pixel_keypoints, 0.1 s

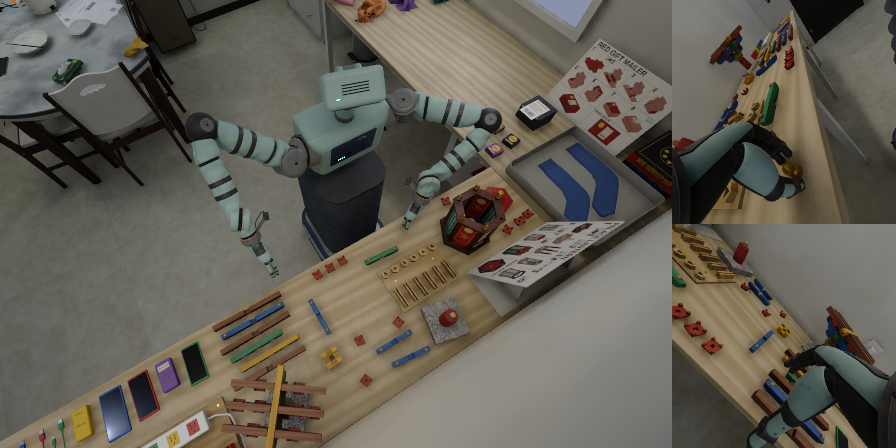R -231 132 1172, 4 44 90, 50 77 -40, 81, tips 13 -10 103, 18 89 104, 3 90 105. L 296 -10 1387, 4 44 90, 50 -79 36, 28, tips 12 -19 105, 18 -60 105, 3 -59 105. Base. Camera 2052, -4 -44 -90

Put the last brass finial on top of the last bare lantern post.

R425536500 L575474500573490499569500502t500496500i500503500m500503500 B500500500
